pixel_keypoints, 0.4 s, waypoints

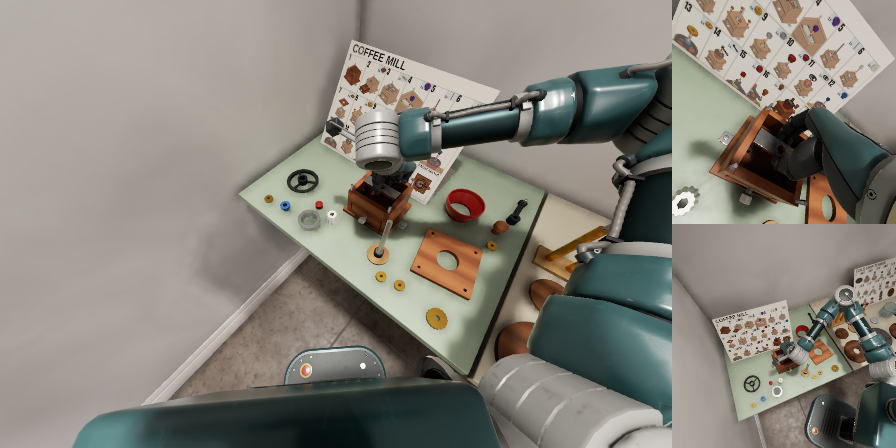R 115 -94 557, -1 55 84, 63 -65 43, 21, tips 16 28 124, 24 65 125, 6 64 125, -10 43 56, -22 41 51. Base. Camera 516, 0 -54 -84

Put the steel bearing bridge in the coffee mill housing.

R555385502542448511547439498t502517495i499493498m500492497r500500500l501499501
